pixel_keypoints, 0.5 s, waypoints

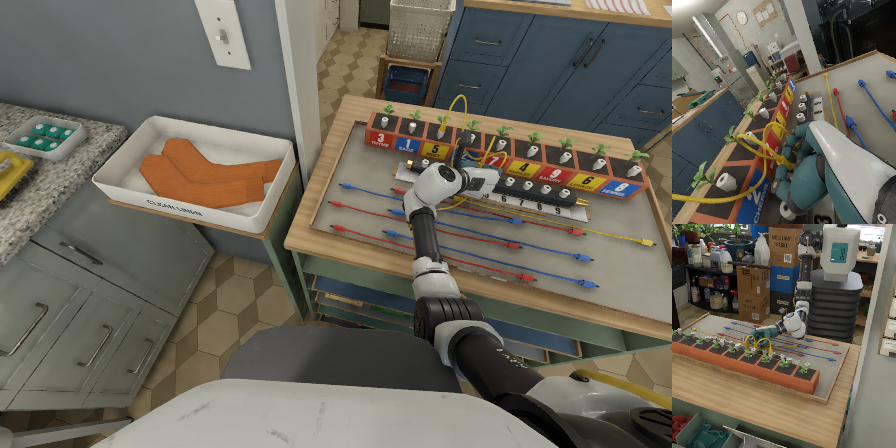R 383 -154 757, 33 -45 83, 92 34 -18, 1, tips 20 35 106, 21 57 107, 6 45 63, -11 44 55, -22 42 51. Base. Head 3 57. Camera 631, 0 -53 -85

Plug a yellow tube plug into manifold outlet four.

R645438505638414504643417506t501521486i501481488m500500500r500500500l501500500 B500500500
